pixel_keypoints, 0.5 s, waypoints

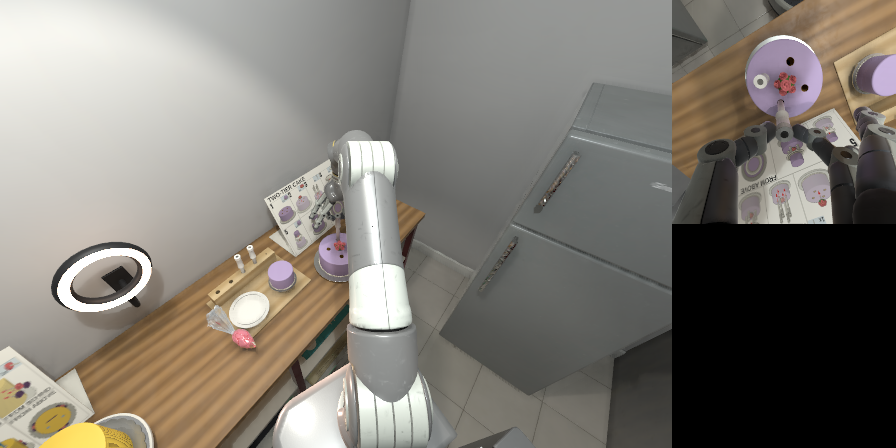R 7 -34 1062, -5 72 69, -94 20 -27, 18, tips 0 -22 175, 30 99 175, 0 20 177, -30 99 175. Base. Camera 962, 0 -71 -70

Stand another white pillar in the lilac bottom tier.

R502465536503498531498499535t500510497i500500500m500485494r500500500
